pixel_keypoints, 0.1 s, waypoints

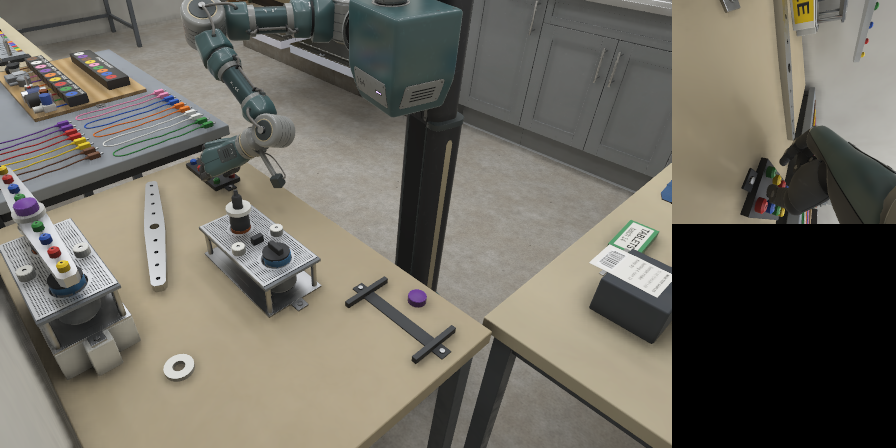R -287 -117 1189, -35 18 92, -87 28 -39, 18, tips 18 22 125, 16 67 126, 6 43 74, -10 41 66, -22 39 59. Base. Camera 1458, -1 -80 -60

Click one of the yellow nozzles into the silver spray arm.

R386396493386417493373422495t498504500i500499500m500500500r500500500l500500500 B500500500
